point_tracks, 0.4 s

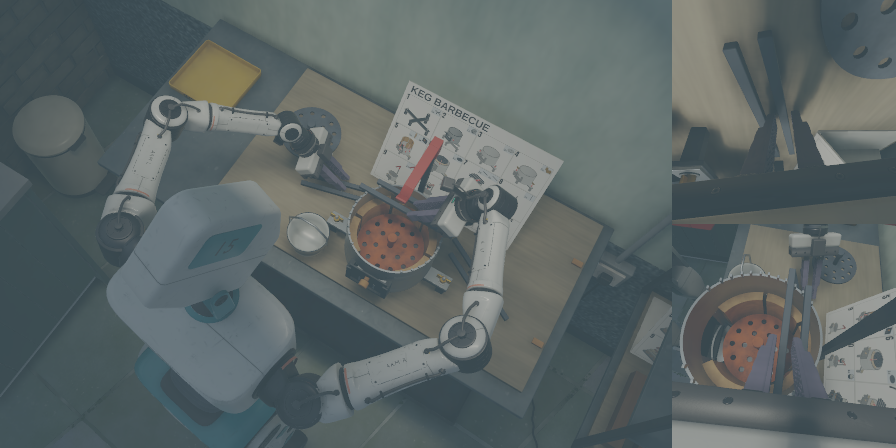R 187 -31 1562, -52 3 86, 52 -78 35, 22. L 17 -115 1839, 52 48 71, 29 -88 38, 22. Base. Camera 1683, 3 -39 -92
0: (450.3, 206.9, 1.460)
1: (411.6, 216.7, 1.555)
2: (420.2, 202.8, 1.569)
10: (317.5, 156.5, 1.754)
11: (343.4, 174.0, 1.847)
12: (339.1, 187.1, 1.831)
base: (0.000, 0.000, 0.000)

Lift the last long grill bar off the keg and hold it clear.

0: (443.5, 207.3, 1.478)
1: (405.6, 217.0, 1.574)
2: (414.3, 203.3, 1.588)
10: (317.4, 156.4, 1.754)
11: (343.4, 174.0, 1.847)
12: (339.0, 187.1, 1.831)
